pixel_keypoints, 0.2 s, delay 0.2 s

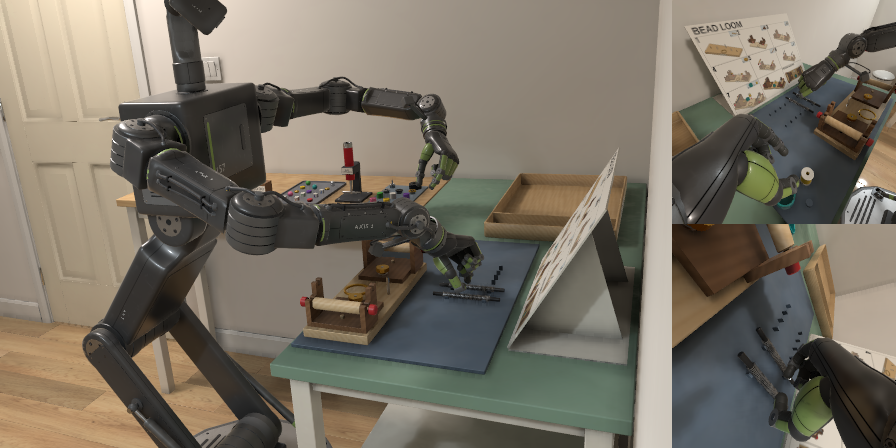R 267 127 1370, 53 85 6, 41 -32 85, 11, tips 17 29 106, 18 65 108, 6 44 74, -10 40 66, -21 39 59. L 220 -101 1666, -40 91 -6, -59 -20 78, 16, tips 15 -25 124, 15 -69 126, 6 -44 74, -10 -40 66, -22 -39 59. Base. Camera 608, -9 -95 -31

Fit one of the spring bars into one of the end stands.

R600525502t500500500i500500499m499500500r501500500l500500500 L608370500585435498593437501t500500500i500500500m500500500r500500500l501500500 B500500500
